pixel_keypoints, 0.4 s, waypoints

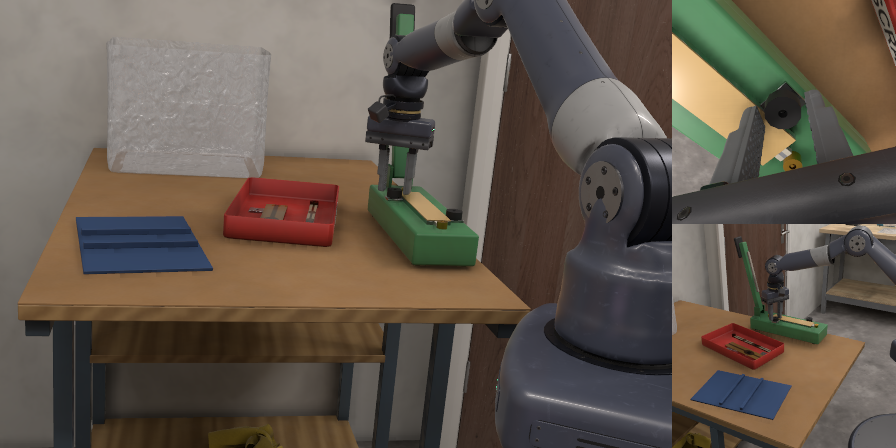R 104 -68 1489, -8 96 27, -95 -15 26, 34. Base. Camera 402, 8 -96 -26

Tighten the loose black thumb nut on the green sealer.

R564339501568439516546442485 B500500500
